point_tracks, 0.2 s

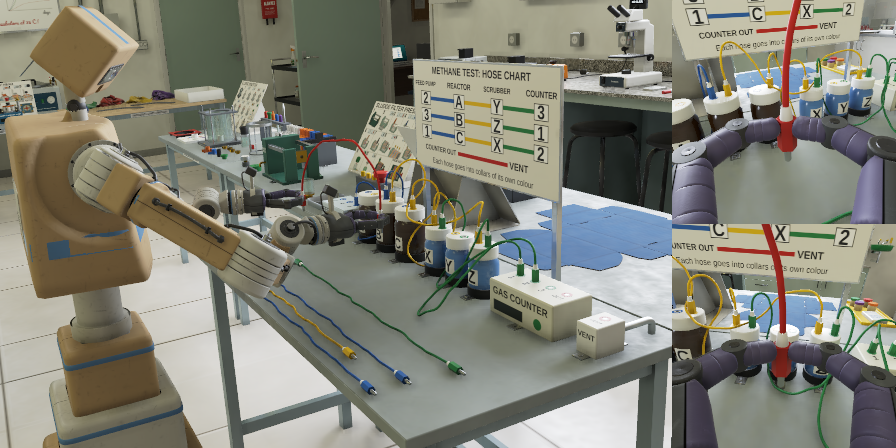R 99 -18 1571, 86 -19 48, 51 18 -84, 7, tips 0 -13 130, 0 11 131. L -75 -65 1780, 99 -8 9, 11 29 -95, 8, tips 0 14 130, 0 -10 130. Base. Camera 629, -7 -96 -28
0: (333.4, 225.2, 1.513)
1: (378.0, 213.6, 1.583)
2: (385.2, 215.8, 1.560)
3: (0.000, -0.013, 0.130)
4: (0.000, 0.011, 0.131)
10: (254.1, 200.1, 1.769)
11: (304.2, 197.5, 1.767)
12: (303.4, 194.6, 1.793)
13: (0.000, 0.014, 0.130)
14: (0.000, -0.010, 0.130)
base: (0.000, 0.000, 0.000)

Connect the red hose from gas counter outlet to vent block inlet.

0: (333.5, 224.5, 1.517)
1: (380.0, 212.6, 1.579)
2: (385.1, 214.5, 1.562)
3: (0.000, 0.004, 0.118)
4: (0.000, -0.016, 0.110)
10: (255.1, 199.9, 1.759)
11: (305.4, 196.0, 1.764)
12: (304.5, 194.1, 1.783)
13: (0.000, -0.003, 0.118)
14: (0.000, 0.014, 0.113)
